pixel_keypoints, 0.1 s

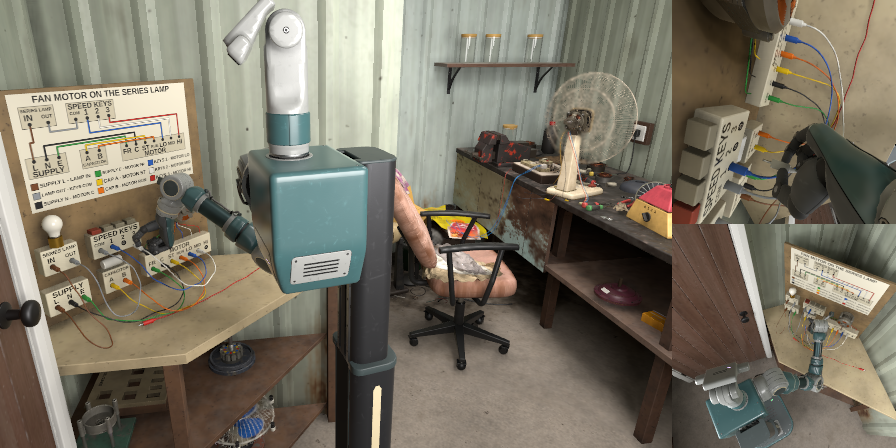R -557 74 1339, -79 59 -19, 33 65 68, 1, tips 18 35 106, 19 57 108, 7 45 63, -10 43 56, -22 41 51. Base. Camera 1520, 0 -94 -35

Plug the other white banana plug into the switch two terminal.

R332500514295535517297539513t501509496i501491495m500500500r500500500l501500500 B500500500
